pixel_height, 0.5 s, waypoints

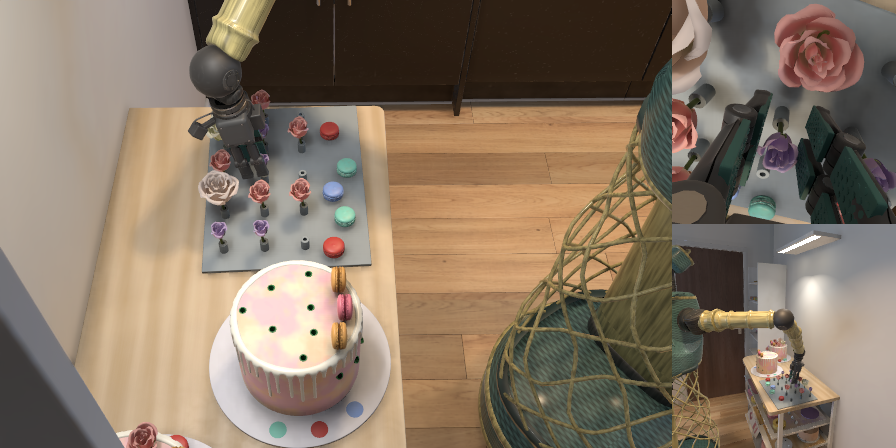R -159 1098 967, 19 98 0, -6 1 100, 32. Camera 1169, 0 80 60, 100 0 0

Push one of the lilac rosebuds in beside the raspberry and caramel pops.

R248134156501500500499
